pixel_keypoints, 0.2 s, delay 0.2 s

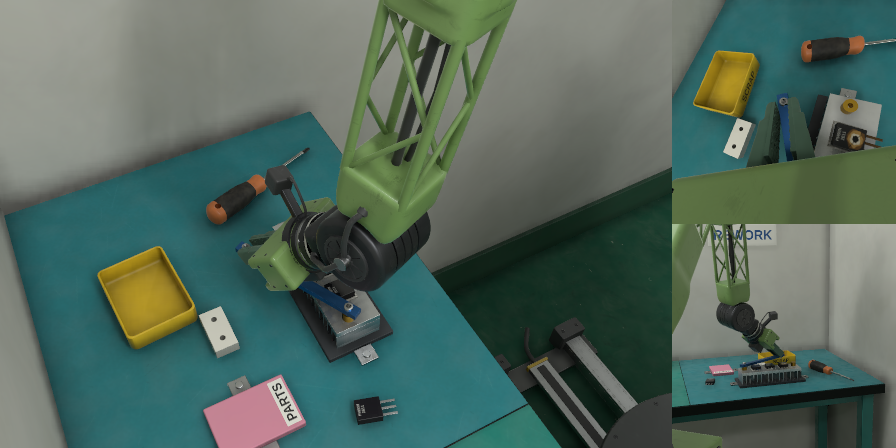R -112 34 900, -62 10 78, 56 -64 53, 13. Base. Camera 769, -1 -65 -76

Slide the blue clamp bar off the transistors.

R466530502400558496424521506 B500500500
